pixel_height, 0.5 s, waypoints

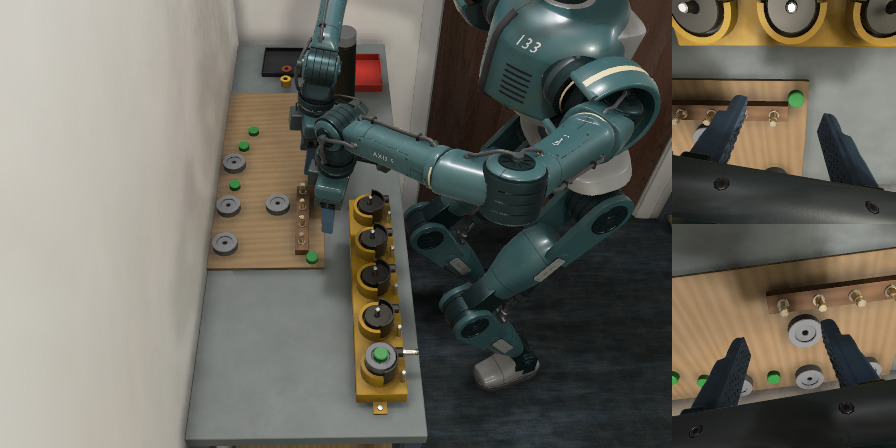R -54 924 981, -14 99 -4, 13 -2 -99, 62. L -5 918 826, -5 100 3, -21 2 -98, 62. Base. Camera 1049, 0 75 66, 100 0 0

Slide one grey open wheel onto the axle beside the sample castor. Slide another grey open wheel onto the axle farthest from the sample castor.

R236144081498486520500 L278187077501530508500 B500500500
